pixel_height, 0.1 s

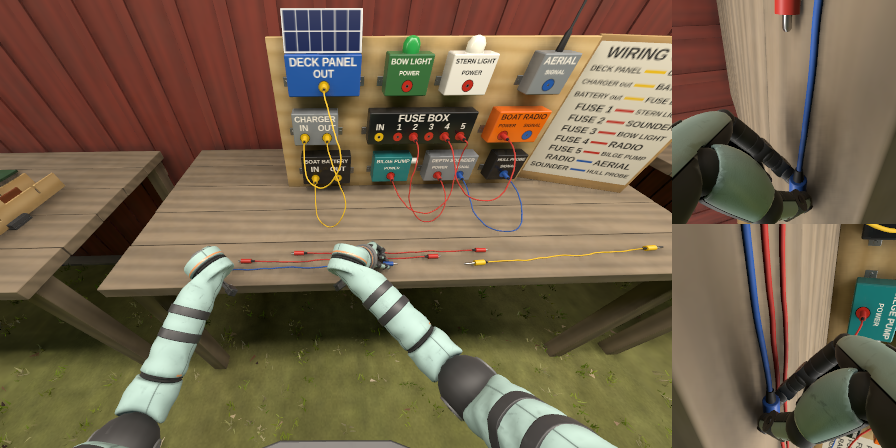R 140 550 410, 71 71 1, -1 0 100, 1, tips 12 30 105, 13 51 106, 5 36 62. L -378 550 391, -71 71 -2, 2 0 -100, 3, tips 12 -28 105, 13 -49 106, 6 -36 62. Base. Head 0 36. Camera 561, 0 70 72, 100 0 0

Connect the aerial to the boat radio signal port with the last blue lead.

R385262013500499500499t502517493i503482492m501500497 L197267014500501500497t502484494i503517493m500500497 B500500500 E499499
